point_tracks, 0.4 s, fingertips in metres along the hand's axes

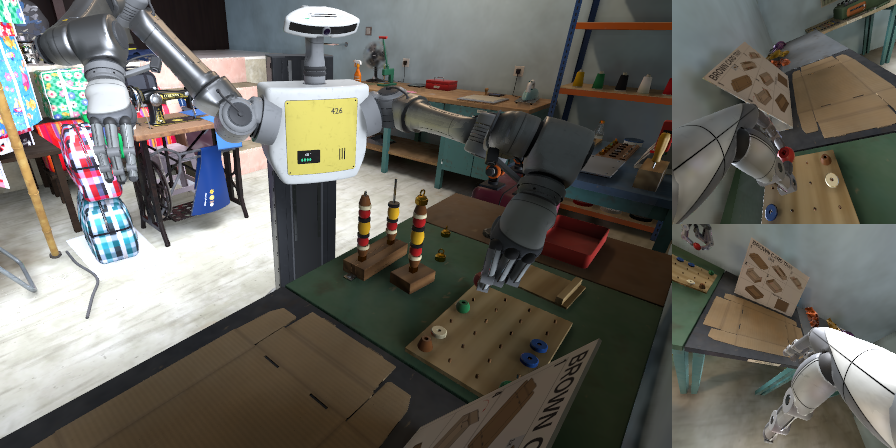R -378 -110 721, -1 89 45, 34 42 -84, 104, tips 9 -10 133, 25 112 135, 7 113 135, -11 113 131. L 232 91 615, -21 83 52, 45 -39 80, 10, tips 17 -32 122, 18 -69 123, 7 -48 71, -11 -45 63. Base. Camera 1305, 1 -90 -44
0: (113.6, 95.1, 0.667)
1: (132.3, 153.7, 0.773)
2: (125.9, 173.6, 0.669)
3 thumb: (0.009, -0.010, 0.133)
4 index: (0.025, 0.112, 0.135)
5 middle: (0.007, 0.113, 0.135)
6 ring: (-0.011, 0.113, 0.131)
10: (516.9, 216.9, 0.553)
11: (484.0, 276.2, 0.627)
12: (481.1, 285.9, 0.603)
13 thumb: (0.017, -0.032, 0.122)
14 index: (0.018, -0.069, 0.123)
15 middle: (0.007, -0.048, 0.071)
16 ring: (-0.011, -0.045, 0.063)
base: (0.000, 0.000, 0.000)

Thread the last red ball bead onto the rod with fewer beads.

0: (113.7, 95.1, 0.667)
1: (132.3, 153.8, 0.773)
2: (125.8, 173.7, 0.669)
10: (494.1, 152.8, 0.574)
11: (467.0, 217.0, 0.650)
12: (461.3, 220.8, 0.637)
13 thumb: (0.017, -0.039, 0.121)
14 index: (0.019, -0.063, 0.122)
15 middle: (0.007, -0.049, 0.068)
16 ring: (-0.011, -0.046, 0.061)
